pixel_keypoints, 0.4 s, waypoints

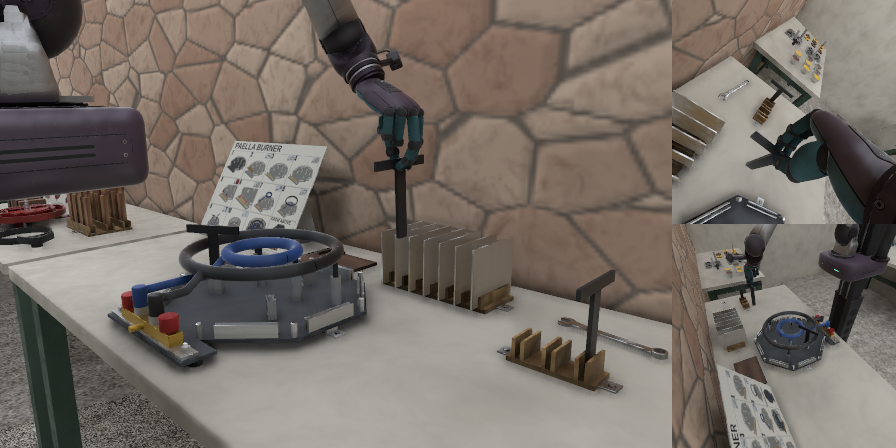R 105 -101 876, 3 98 20, 68 13 -72, 1, tips 16 38 124, 23 54 125, 6 53 125, -10 42 56, -22 42 51. Base. Camera 1189, -2 -98 -22

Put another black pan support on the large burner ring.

R487297625487398617493398623t501518493i498492497m499490495r500500500l500500500 B500500500
